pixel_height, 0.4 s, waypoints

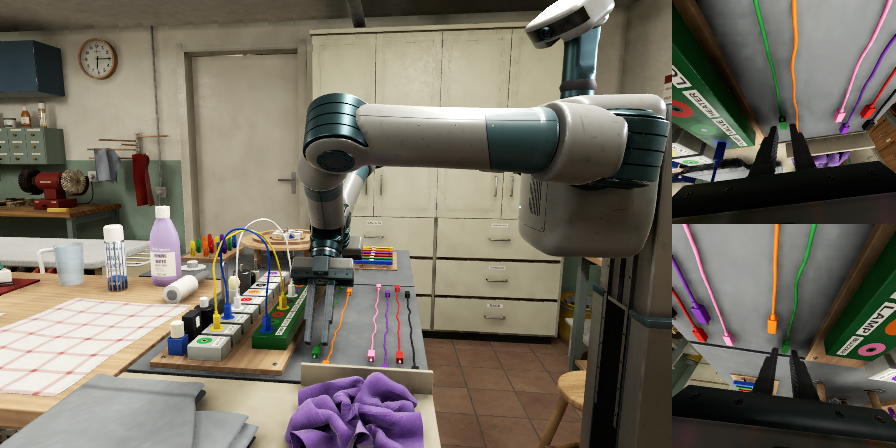R 18 354 1228, 9 78 62, -99 1 13, 22. L -38 354 805, -8 78 -62, 99 0 -12, 22. Base. Camera 387, 0 16 99, 100 0 0

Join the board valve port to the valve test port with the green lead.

R341282018 L315345017
